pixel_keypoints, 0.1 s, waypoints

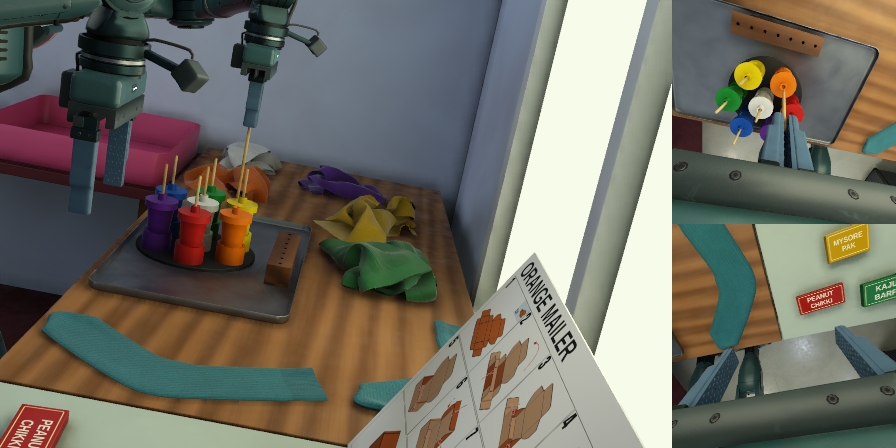R -243 -38 934, -18 95 27, -4 27 -96, 110. L -136 -168 1463, -19 95 26, -2 26 -96, 4. Base. Camera 1292, 18 -95 -27

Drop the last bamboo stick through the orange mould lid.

R278270500 L427248504414360506416358502 B500500500
